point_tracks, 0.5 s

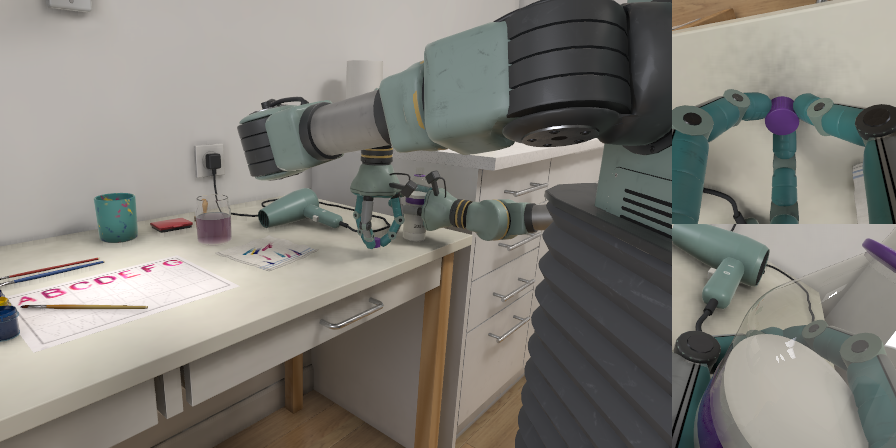R 131 -49 1074, -78 -17 60, 62 -20 76, 0, tips 0 -6 141, 5 2 141, -4 3 140. L 74 30 924, -1 97 26, -41 23 -88, 18, tips 0 16 146, 15 -10 146, -15 -8 147. Camera 309, 1 -96 -27
0: (441.7, 209.7, 1.002)
1: (390.7, 202.2, 1.067)
2: (395.4, 200.7, 1.082)
3: (0.000, -0.006, 0.141)
4: (0.005, 0.002, 0.141)
5: (-0.004, 0.003, 0.140)
10: (375.0, 177.4, 0.893)
11: (369.5, 241.1, 0.907)
12: (376.1, 236.0, 0.941)
13: (0.000, 0.016, 0.146)
14: (0.015, -0.010, 0.146)
15: (-0.015, -0.008, 0.147)

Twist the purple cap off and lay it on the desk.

0: (442.1, 211.3, 1.003)
1: (385.5, 205.1, 1.050)
2: (401.2, 200.1, 1.100)
3: (0.000, 0.023, 0.117)
4: (-0.031, -0.018, 0.100)
5: (0.030, -0.019, 0.100)
10: (374.8, 188.5, 0.899)
11: (370.7, 250.5, 0.920)
12: (374.6, 247.2, 0.940)
13: (-0.001, 0.008, 0.142)
14: (0.002, -0.004, 0.140)
15: (0.001, 0.000, 0.139)
